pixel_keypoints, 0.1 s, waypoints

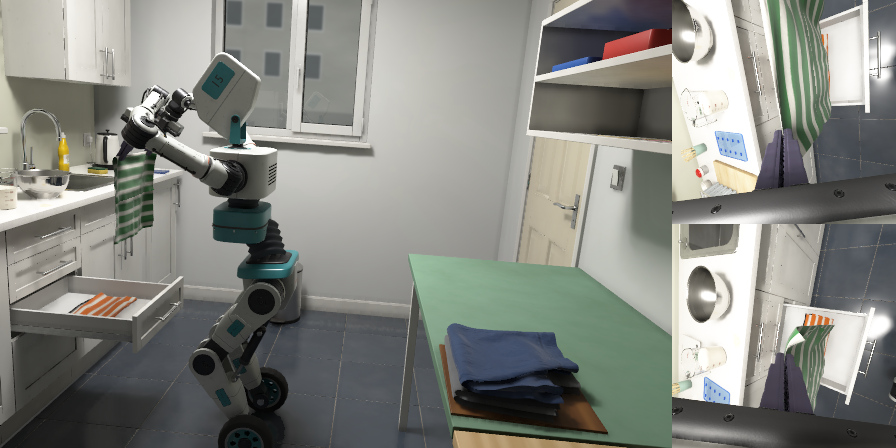R -757 -293 2161, -59 78 20, 81 59 7, 2. L -772 -244 1924, -59 79 20, 81 58 7, 2. Base. Camera 1353, 7 -98 -20

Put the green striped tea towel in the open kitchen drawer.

R328357501310390501316397501 L303360501289405501282397501 B501500500
